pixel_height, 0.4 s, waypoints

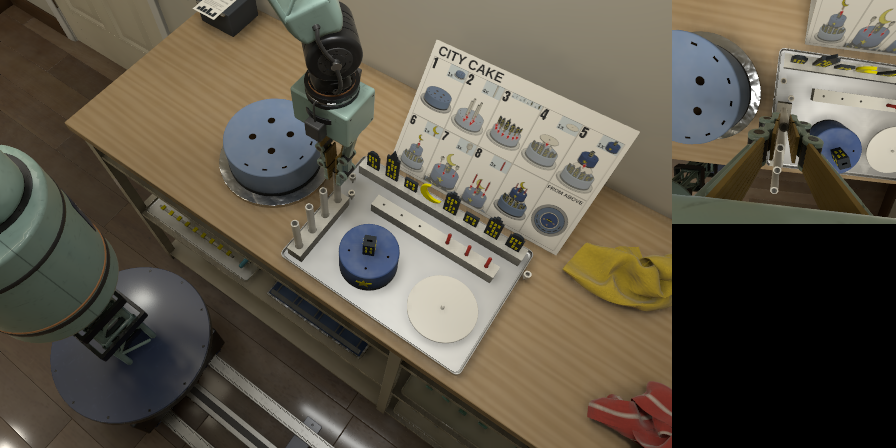R -23 896 604, 0 100 0, 80 0 -59, 15. Base. Camera 1044, -2 88 47, 100 3 0

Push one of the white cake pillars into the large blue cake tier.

R320131235500500500498 B500500500
